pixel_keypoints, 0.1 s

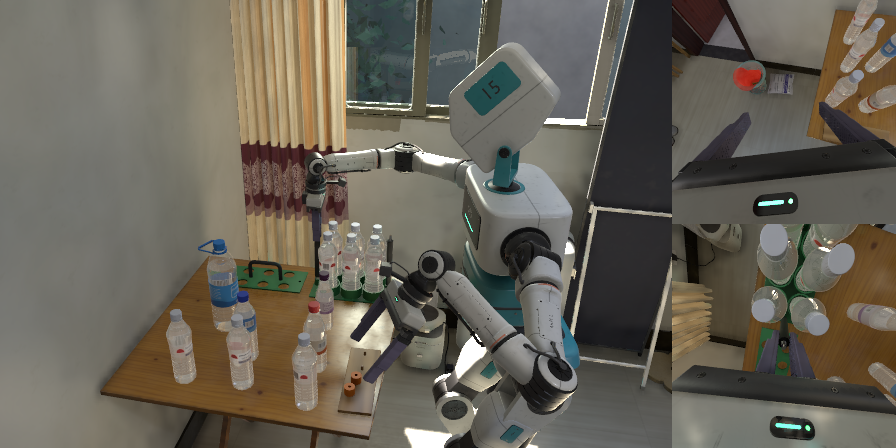R -64 39 2055, 0 88 47, -11 46 -88, 19. L 60 284 1322, -56 77 29, -17 -46 87, 128. Base. Camera 1876, -1 -89 -46

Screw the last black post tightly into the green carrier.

R480469501481515497479519505 L559633500
